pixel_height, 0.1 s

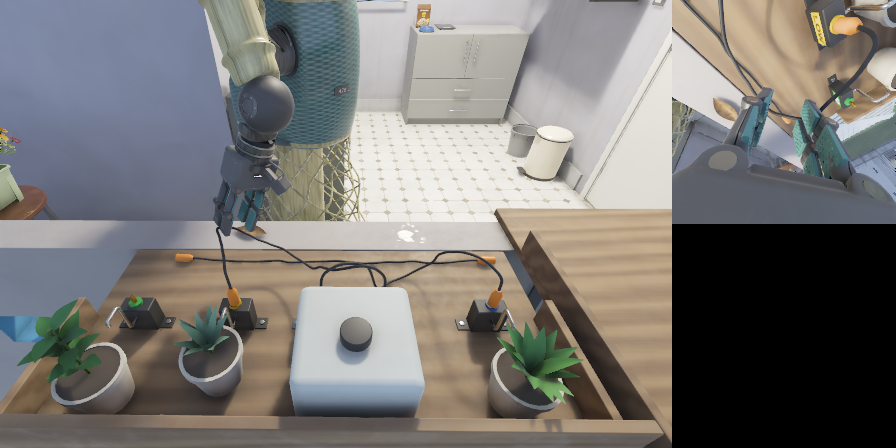R -196 406 508, -37 92 -8, -70 -33 -63, 39. Camera 559, 0 64 77, 100 0 0

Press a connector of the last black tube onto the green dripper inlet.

R212215151518483518501
